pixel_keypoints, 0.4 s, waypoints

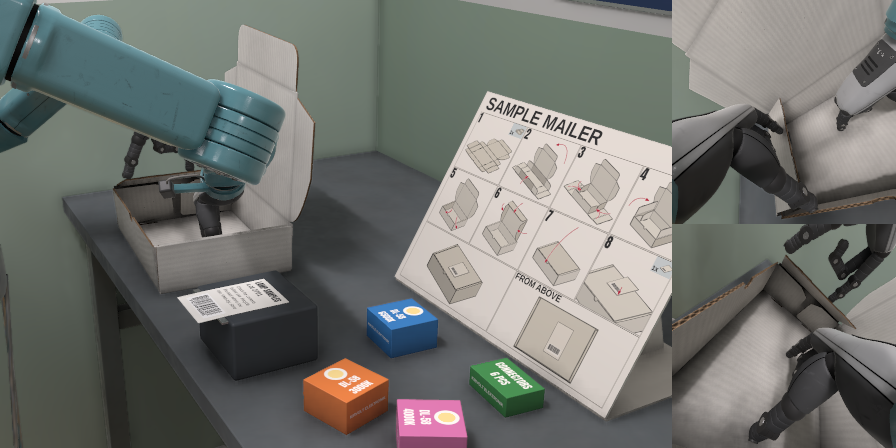R -192 42 1352, 0 93 37, -27 -36 90, 74, tips 15 -16 121, 15 104 124, 6 43 75. L -283 -91 1405, -12 94 33, -74 14 -66, 68, tips 16 11 123, 17 -102 124, 6 -43 74. Base. Camera 533, 0 -93 -36

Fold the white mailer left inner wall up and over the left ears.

R373445502380569505373540496t499509502i501486504m500500500 L329316501295421514351420503t499501500i499504501m500500500 B500500500
